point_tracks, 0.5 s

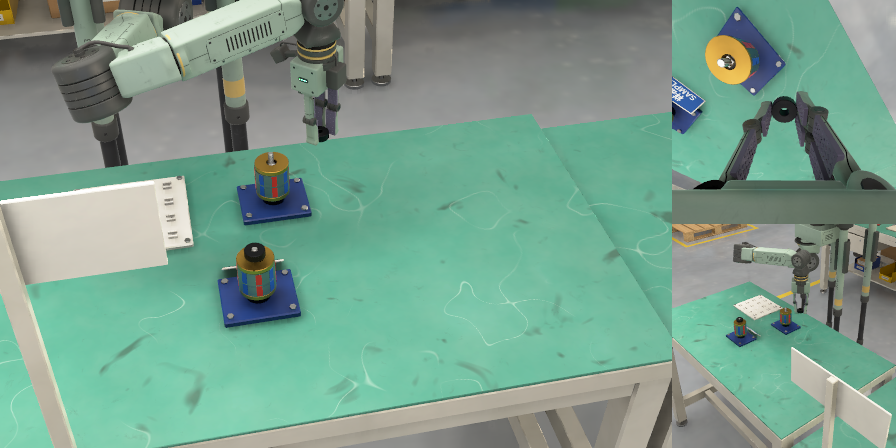R -29 -164 1610, 1 75 66, 52 -57 64, 30. Base. Camera 1088, 0 -75 -67
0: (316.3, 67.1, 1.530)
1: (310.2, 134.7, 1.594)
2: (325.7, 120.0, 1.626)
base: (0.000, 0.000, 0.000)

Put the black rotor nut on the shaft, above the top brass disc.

0: (265.0, 76.0, 1.501)
1: (265.3, 144.1, 1.565)
2: (272.2, 129.8, 1.596)
